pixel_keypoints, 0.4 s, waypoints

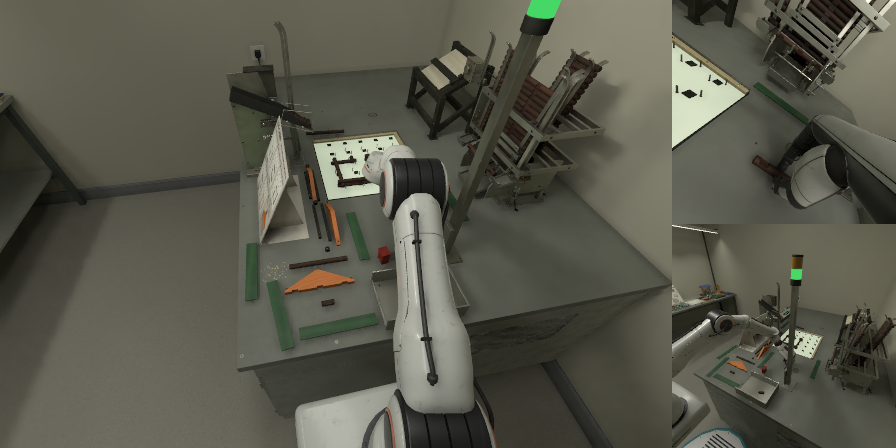R 254 -23 1140, 0 68 74, 98 -13 12, 1, tips 21 52 176, 22 84 178, 9 64 89, -14 60 80, -31 59 72. Base. Head -12 47. Camera 1642, 0 -68 -73

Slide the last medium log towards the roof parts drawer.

R559457490554494491556494490t501510497i501491497m500499500r500502499l501500500 B500500500 E501500
